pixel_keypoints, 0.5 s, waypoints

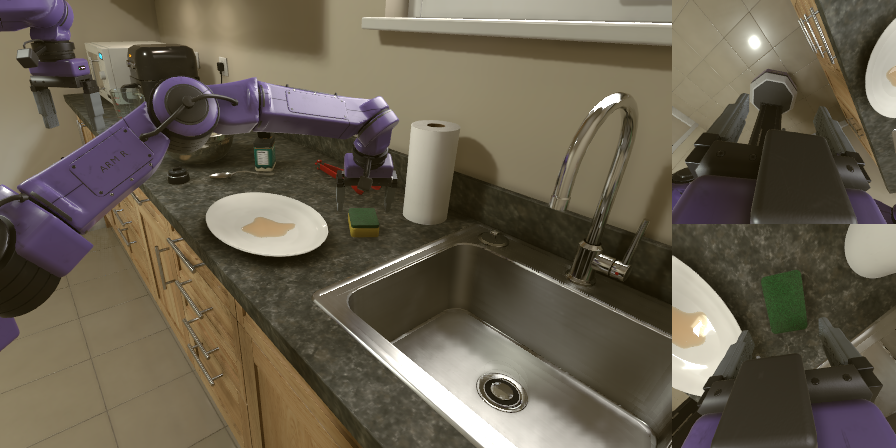R 62 -44 910, -4 69 72, 100 0 5, 94. L -539 -209 848, -1 89 45, 99 8 -12, 94. Camera 1364, 2 -89 -45

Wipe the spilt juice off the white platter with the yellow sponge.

R533404514503468514553467514 L221255499
